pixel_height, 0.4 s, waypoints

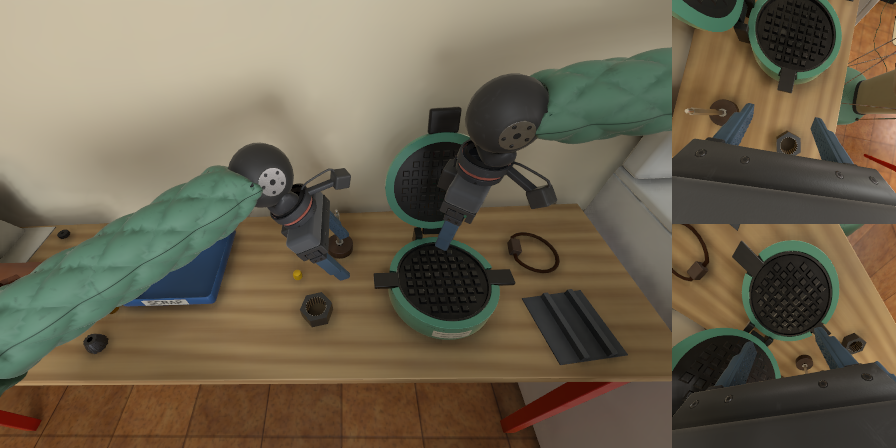R 172 405 350, -7 100 6, -56 1 -83, 82. L -23 444 329, 48 88 -1, -1 0 -100, 80. Camera 601, -6 74 67, 100 7 0

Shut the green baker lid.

R453181255506552506500 L340251157500500500500
